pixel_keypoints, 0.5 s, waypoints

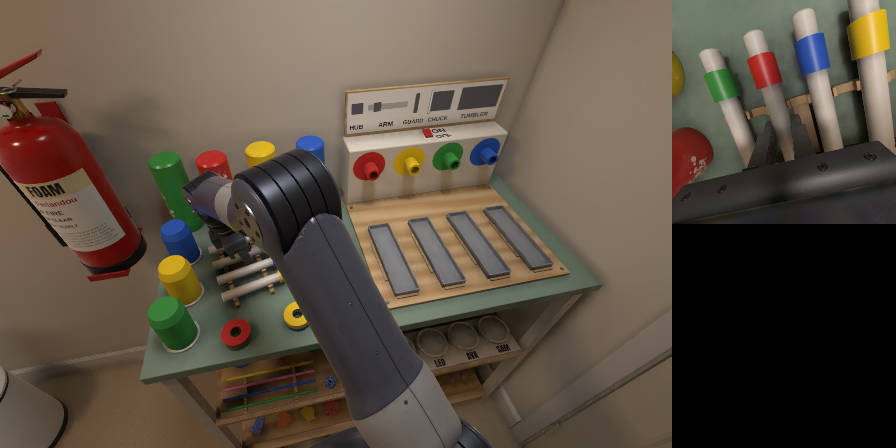R -222 76 803, 12 61 79, 44 68 -59, 20. Base. Head -12 44. Camera 637, 0 -72 -70

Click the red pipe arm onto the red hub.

R404458398419507404424514419 B500500500
